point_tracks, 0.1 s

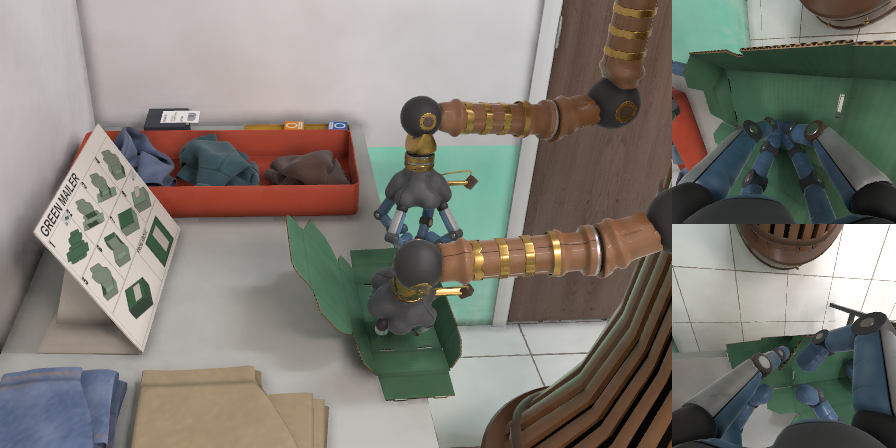R 166 53 1642, 0 93 38, -62 30 -73, 16, tips 0 -2 180, 34 0 132, 0 34 132, -34 0 132. L 110 183 1507, -7 42 91, 76 61 -22, 0, tips 0 6 178, 10 -2 180, 1 -11 181, -9 -3 179. Base. Camera 976, 2 -85 -53
0: (417.1, 194.4, 1.597)
1: (419.6, 245.9, 1.656)
2: (410.2, 251.4, 1.629)
3: (0.000, -0.002, 0.180)
4: (0.034, 0.000, 0.132)
5: (0.000, 0.034, 0.132)
6: (-0.034, 0.000, 0.132)
10: (402.2, 298.2, 1.398)
11: (396.9, 322.4, 1.505)
12: (388.7, 315.8, 1.509)
13: (0.000, 0.006, 0.178)
14: (0.010, -0.002, 0.180)
15: (0.001, -0.011, 0.181)
16: (-0.009, -0.003, 0.179)
base: (0.000, 0.000, 0.000)

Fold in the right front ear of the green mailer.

0: (415.0, 197.0, 1.578)
1: (417.4, 249.2, 1.636)
2: (408.3, 254.6, 1.611)
3: (0.000, 0.000, 0.179)
6: (-0.035, 0.000, 0.132)
10: (403.0, 302.7, 1.405)
11: (398.3, 327.0, 1.511)
12: (389.9, 320.3, 1.516)
13: (0.000, -0.021, 0.158)
14: (-0.032, 0.000, 0.145)
15: (0.000, 0.034, 0.144)
16: (0.033, 0.000, 0.144)
